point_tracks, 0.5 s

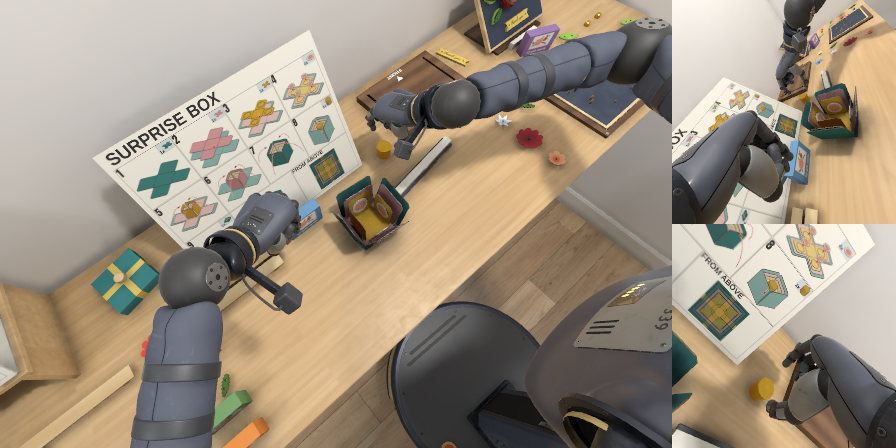R 109 -196 717, 5 24 97, -75 -63 19, 35, tips 15 12 124, 15 81 125, 7 44 74, -10 40 66, -22 39 59. L -72 9 561, 16 19 97, -38 92 -12, 0, tips 21 -44 81, 18 -48 125, 6 -43 75, -10 -40 66, -23 -39 60. Base. Camera 653, -6 -41 -91
0: (390.5, 101.5, 0.600)
1: (394.0, 141.4, 0.711)
2: (374.6, 127.1, 0.722)
3: (0.015, 0.012, 0.124)
4: (0.015, 0.081, 0.125)
5: (0.007, 0.044, 0.074)
6: (-0.010, 0.040, 0.066)
7: (-0.022, 0.039, 0.059)
10: (268.1, 212.7, 0.445)
11: (290.8, 233.5, 0.560)
12: (295.3, 222.8, 0.562)
13: (0.021, -0.044, 0.081)
14: (0.018, -0.048, 0.125)
15: (0.006, -0.043, 0.075)
16: (-0.010, -0.040, 0.066)
17: (-0.023, -0.039, 0.060)
base: (0.000, 0.000, 0.000)

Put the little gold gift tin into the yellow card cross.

0: (388.4, 107.2, 0.615)
1: (392.4, 145.4, 0.726)
2: (375.2, 129.7, 0.737)
4: (0.014, 0.080, 0.125)
7: (-0.021, 0.039, 0.059)
10: (266.6, 212.2, 0.446)
11: (289.7, 233.1, 0.561)
12: (294.4, 222.6, 0.564)
13: (0.021, -0.045, 0.081)
14: (0.017, -0.048, 0.124)
15: (0.006, -0.043, 0.074)
17: (-0.022, -0.038, 0.060)
